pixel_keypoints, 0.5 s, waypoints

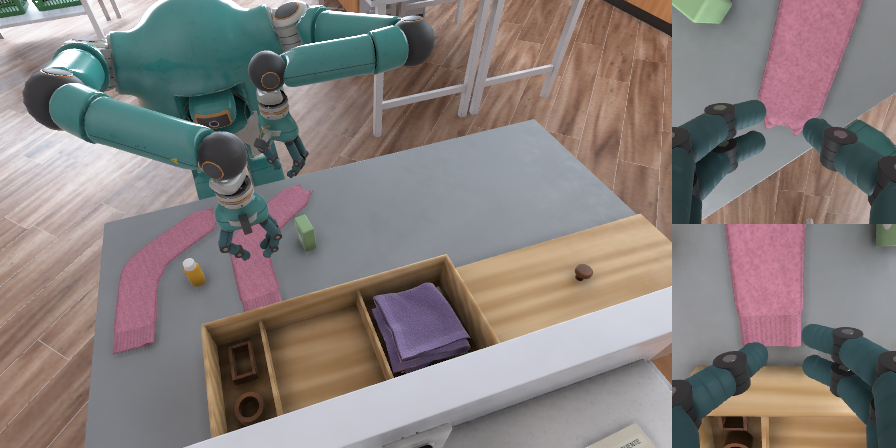R -156 51 800, 6 65 76, 93 -31 19, 22, tips 0 -19 145, 12 19 146, -12 20 146. L -117 -132 955, 4 65 76, -90 -30 31, 24, tips 0 21 145, 12 -20 146, -12 -20 146. Base. Camera 767, -5 -65 -75

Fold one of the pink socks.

R427543576426600567448590567t500499501i500501500m500501500 L460392596457443587475452586t500500500i500500500m500501500 B500500500
